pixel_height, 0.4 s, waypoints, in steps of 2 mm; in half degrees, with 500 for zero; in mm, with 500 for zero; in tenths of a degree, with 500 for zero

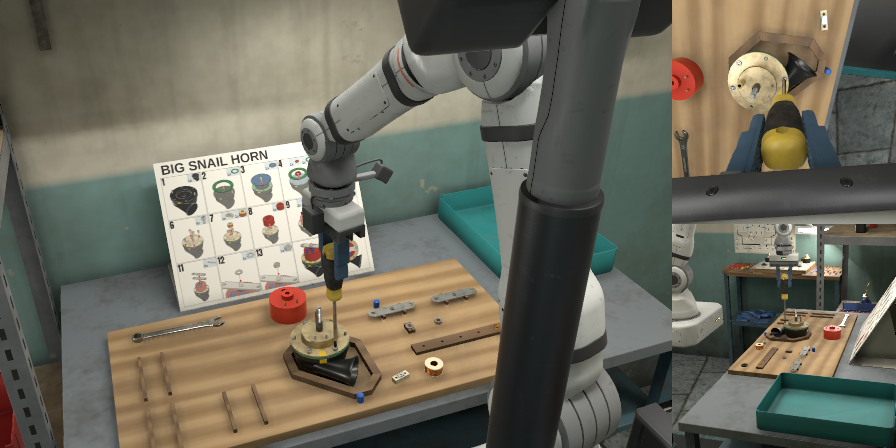R -10 604 927, 1 100 0, 52 0 -85, 31. Base. Camera 1704, -1 50 87, 100 1 0

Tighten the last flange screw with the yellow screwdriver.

R334266549500500499490
